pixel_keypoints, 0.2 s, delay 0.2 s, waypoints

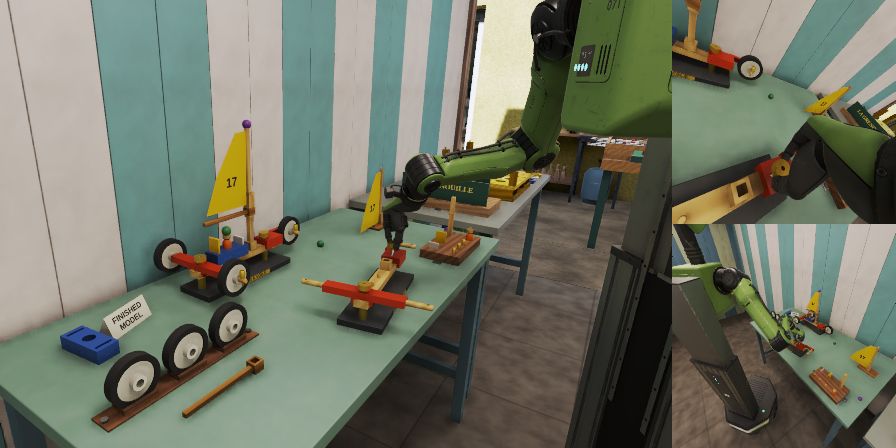R 144 46 1101, -1 95 31, -30 -30 91, 11, tips 16 30 124, 16 66 125, 6 45 63, -10 43 55. Base. Camera 493, 3 -95 -31

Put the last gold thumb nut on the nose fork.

R558463502558533507555529498t501517494i502483495m500500500r500499501 B500500500
